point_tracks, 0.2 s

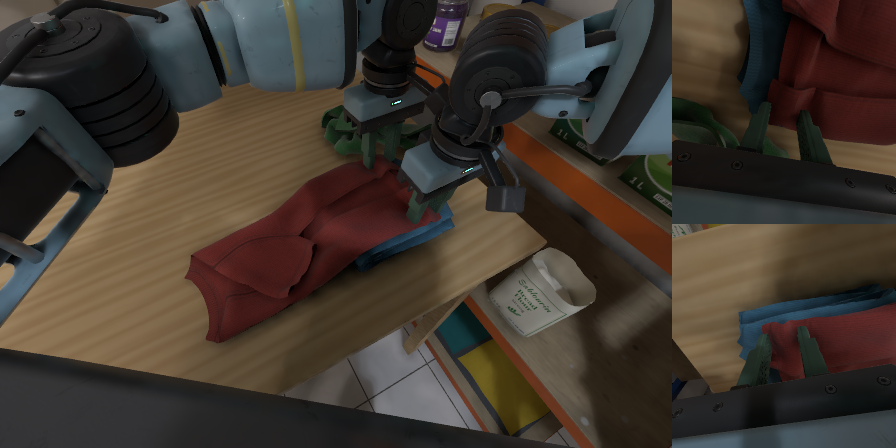R 131 -22 428, -4 52 85, -87 40 -28, 31. L 73 -113 493, 3 63 78, -88 39 -28, 31. Base. Head 9 54. Camera 1231, 0 -58 -81
0: (456.6, 146.2, 0.326)
1: (438.1, 201.2, 0.435)
2: (410.8, 214.5, 0.421)
10: (385.9, 84.3, 0.400)
11: (365.6, 160.4, 0.486)
12: (391.0, 150.5, 0.500)
base: (0.000, 0.000, 0.000)
head: (0.149, 0.949)

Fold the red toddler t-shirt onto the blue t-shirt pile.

0: (459.7, 147.5, 0.331)
1: (442.4, 200.5, 0.441)
2: (411.8, 215.5, 0.425)
10: (388.7, 85.9, 0.405)
11: (366.5, 161.7, 0.490)
12: (395.0, 150.5, 0.506)
